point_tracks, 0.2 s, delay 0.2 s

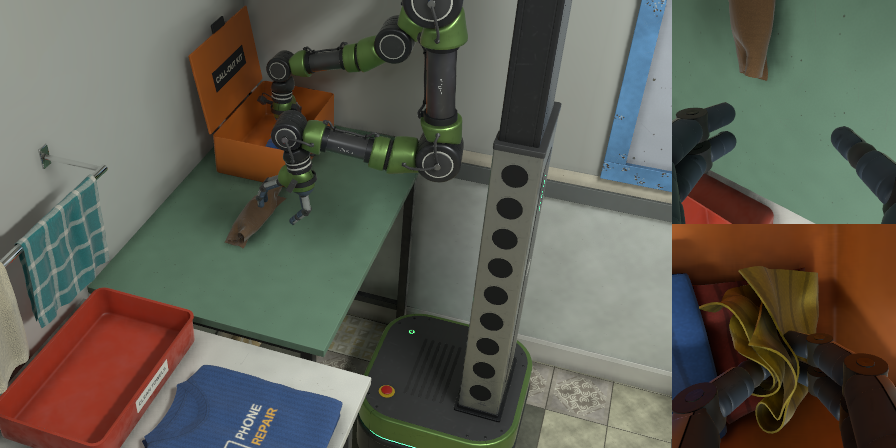R -128 -301 2598, 20 34 92, 31 -91 27, 0, tips 0 -10 146, 12 7 147, -12 7 148. L -140 -36 2111, -42 62 66, 84 54 2, 70, tips 0 44 146, 12 -43 147, -12 -43 147. Base. Camera 1401, 1 -80 -60
0: (282.5, 104.7, 2.488)
1: (291.6, 126.2, 2.596)
2: (293.8, 120.4, 2.601)
3: (0.000, -0.010, 0.146)
4: (0.012, 0.007, 0.147)
5: (-0.012, 0.007, 0.148)
10: (297.0, 176.3, 2.032)
11: (293.3, 218.4, 2.112)
12: (262.5, 198.5, 2.110)
13: (0.000, 0.044, 0.146)
14: (0.012, -0.043, 0.147)
15: (-0.012, -0.043, 0.147)
base: (0.000, 0.000, 0.000)

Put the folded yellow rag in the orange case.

0: (281.3, 110.5, 2.485)
1: (290.1, 131.4, 2.593)
2: (292.1, 125.5, 2.599)
3: (0.000, 0.015, 0.133)
4: (0.012, -0.012, 0.138)
5: (-0.012, -0.013, 0.137)
10: (297.0, 176.3, 2.032)
11: (293.4, 218.4, 2.112)
12: (262.4, 198.5, 2.110)
